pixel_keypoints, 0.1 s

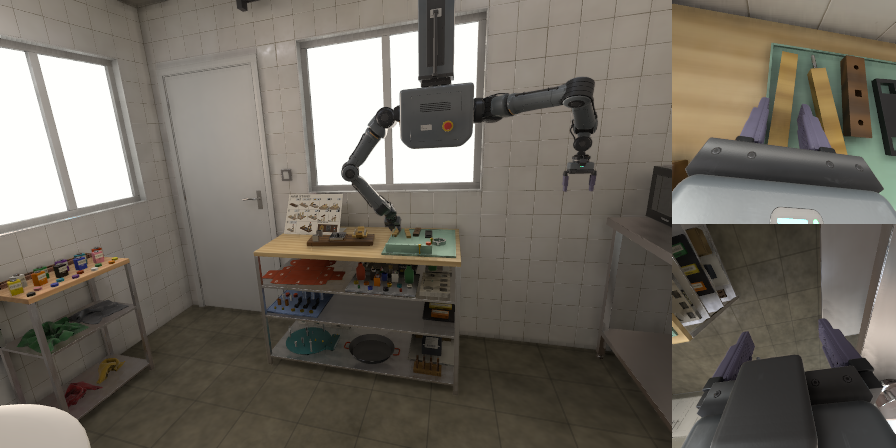R 1142 -167 1610, 7 97 25, 94 2 -33, 94. L 384 31 2198, 32 50 80, 92 3 -39, 41. Base. Camera 655, -7 -97 -25

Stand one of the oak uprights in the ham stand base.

R742408500 L555493508 B500500500
